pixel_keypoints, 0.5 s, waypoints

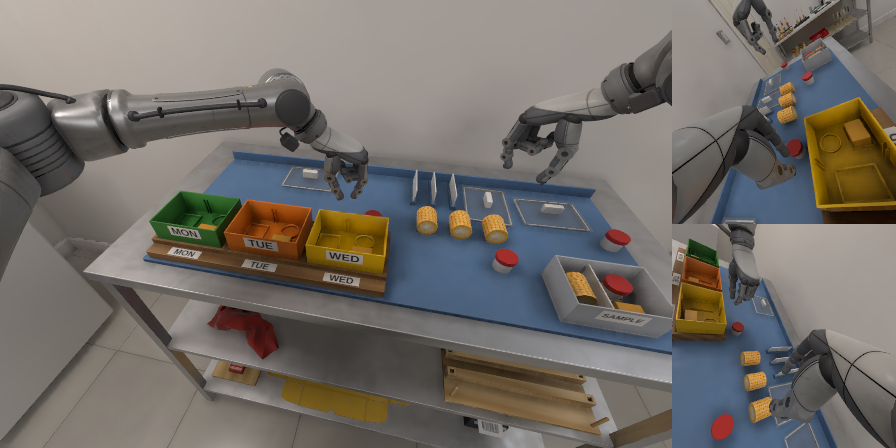R 334 -98 511, 0 74 67, -57 -55 61, 27, tips 14 21 134, 16 81 135, 7 47 80, -11 43 71. L 24 -66 620, 3 74 67, -99 12 -9, 4, tips 16 -36 134, 17 -65 135, 7 -47 80, -11 -43 71. Base. Head 0 42. Camera 487, 0 -74 -67

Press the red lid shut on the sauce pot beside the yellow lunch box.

R722311500700425500674408500t500499500m500500499r500500499 L544395552534468546544465548t500500500i500500500m500500500r500500500 B500500500
